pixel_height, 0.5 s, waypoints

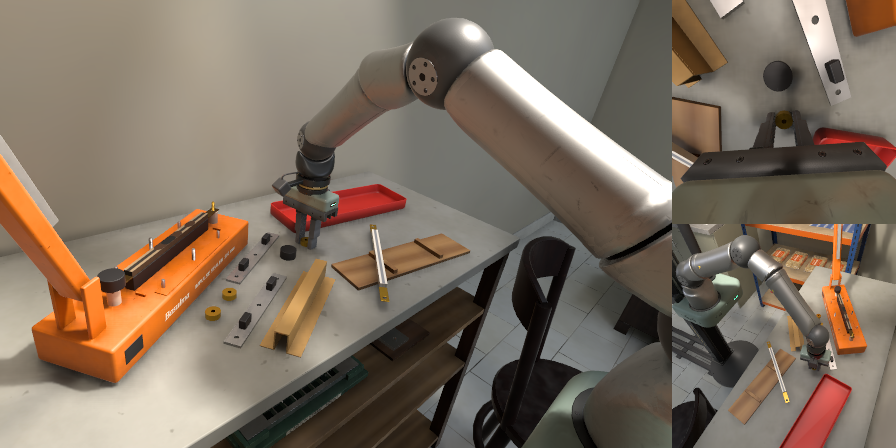R -6 449 800, 0 100 0, -81 0 59, 24. Base. Camera 465, 6 45 89, 99 -13 0

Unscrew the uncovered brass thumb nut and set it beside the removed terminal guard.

R305240014500500500515 B500500500
